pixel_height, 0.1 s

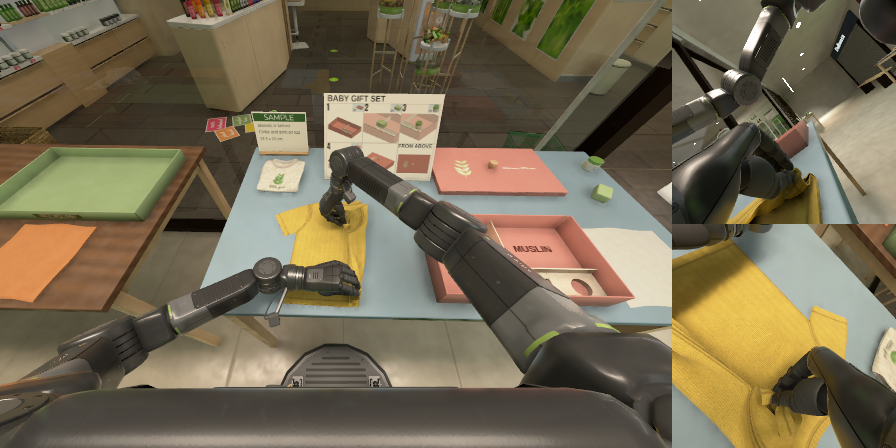R 19 587 453, 42 91 0, -90 42 -11, 0, tips 17 41 126, 21 53 126, 7 52 127, -13 47 122, -28 49 109. L 47 576 209, 74 67 -1, -67 74 4, 0, tips 14 -39 124, 19 -52 125, 3 -50 127, -13 -47 122, -28 -49 109. Base. Head 0 52. Camera 615, 0 80 60, 100 0 0

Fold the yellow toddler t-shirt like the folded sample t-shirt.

R340220028t502537482i498478490m499488493r500501500l500500500 L355292035500500500500t505469485i500517493m502511494r500500500l500499500 B500500500
